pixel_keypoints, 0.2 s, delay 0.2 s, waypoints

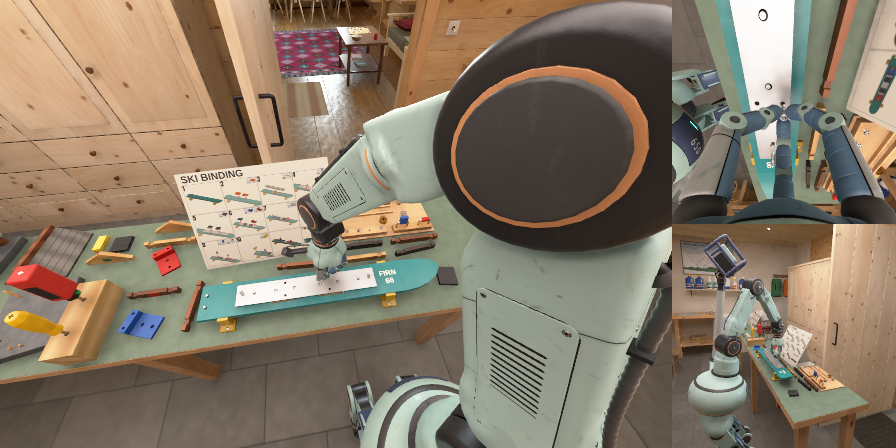R -22 126 634, 1 62 78, 36 -73 58, 7, tips 0 -11 146, 10 5 147, -10 5 147. Base. Head -9 52. Camera 678, 0 -62 -78

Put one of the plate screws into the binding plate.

R490533501490574504493564497t500505498i493497496m506497497 B500500500
